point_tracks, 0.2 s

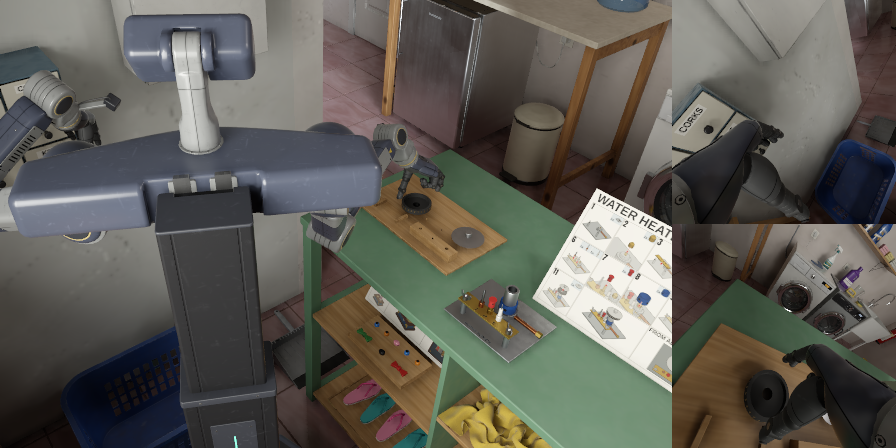R 229 -93 1739, -2 77 63, 91 -24 32, 96, tips 15 -10 124, 24 103 125, 7 104 125, -10 40 66, -21 39 59. L -535 -151 1369, -2 77 63, 18 63 -76, 96, tips 15 12 123, 21 -106 124, 4 -106 125, -13 -107 122, -28 -102 104. Base. Camera 1102, 2 -77 -64
0: (422.1, 153.1, 1.663)
1: (398.9, 194.2, 1.720)
2: (435.3, 184.9, 1.758)
3: (0.015, -0.010, 0.124)
4: (0.024, 0.103, 0.125)
5: (0.007, 0.104, 0.125)
6: (-0.010, 0.040, 0.066)
7: (-0.021, 0.039, 0.059)
10: (77.5, 105.2, 1.293)
11: (87.5, 168.9, 1.325)
12: (94.0, 140.1, 1.413)
13: (0.015, 0.012, 0.123)
14: (0.021, -0.106, 0.124)
15: (0.004, -0.106, 0.125)
16: (-0.013, -0.107, 0.122)
17: (-0.028, -0.102, 0.104)
base: (0.000, 0.000, 0.000)

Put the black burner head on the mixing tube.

0: (421.9, 154.5, 1.665)
1: (398.8, 195.4, 1.723)
2: (435.1, 186.1, 1.760)
4: (0.024, 0.105, 0.125)
5: (0.007, 0.105, 0.125)
10: (77.5, 105.1, 1.293)
11: (87.6, 168.9, 1.325)
12: (94.0, 140.1, 1.413)
17: (-0.028, -0.104, 0.102)
